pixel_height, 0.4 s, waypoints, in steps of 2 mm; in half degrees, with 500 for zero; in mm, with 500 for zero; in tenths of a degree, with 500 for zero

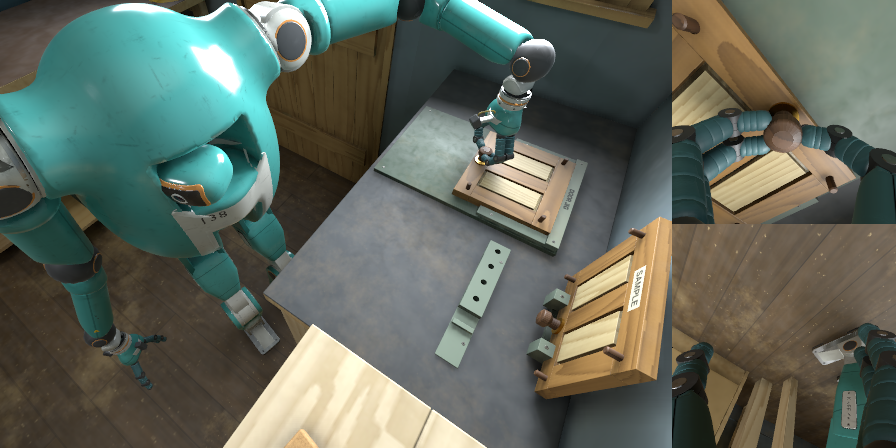R -607 1104 201, 20 97 -13, -14 16 98, 126, tips 0 -75 146, 12 74 147, -12 74 147. L 359 559 576, 0 100 0, -25 0 97, 21, tips 0 20 128, 12 -18 130, -12 -18 129. Base. Camera 1461, -1 83 55, 100 1 0

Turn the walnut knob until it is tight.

R153360179500500500500 L483154451500608500485t500484492i500514494m500514494 B500500500
